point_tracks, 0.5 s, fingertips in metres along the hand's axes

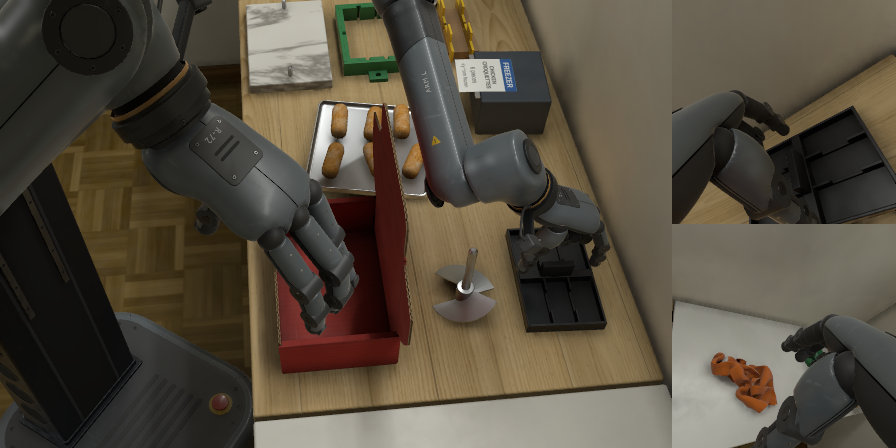R -49 21 616, 0 62 79, 86 40 -31, 96, tips 17 -13 122, 29 106 123, 6 107 125, -18 107 121. L 305 46 1111, 1 62 79, -98 18 -13, 57, tips 17 5 124, 28 -94 125, 6 -44 75, -13 -40 67. Base. Camera 1774, -1 -61 -79
0: (257.5, 140.7, 0.521)
1: (207.5, 220.9, 0.634)
2: (336.7, 283.6, 0.598)
3 thumb: (0.017, -0.013, 0.122)
4 index: (0.029, 0.106, 0.123)
5 middle: (0.006, 0.107, 0.125)
6 ring: (-0.018, 0.107, 0.121)
10: (579.5, 200.3, 1.017)
11: (532.6, 262.1, 1.106)
12: (586.1, 251.7, 1.116)
13 thumb: (0.017, 0.005, 0.124)
14 index: (0.028, -0.094, 0.125)
15 middle: (0.006, -0.044, 0.075)
16 ring: (-0.013, -0.040, 0.067)
base: (0.000, 0.000, 0.000)

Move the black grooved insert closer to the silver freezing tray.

0: (257.3, 140.9, 0.521)
1: (207.4, 221.1, 0.634)
2: (336.5, 283.8, 0.598)
10: (577.3, 205.5, 1.024)
11: (534.5, 265.8, 1.114)
12: (580.6, 256.8, 1.123)
13 thumb: (0.017, -0.001, 0.123)
14 index: (0.027, -0.084, 0.125)
16 ring: (-0.013, -0.039, 0.067)
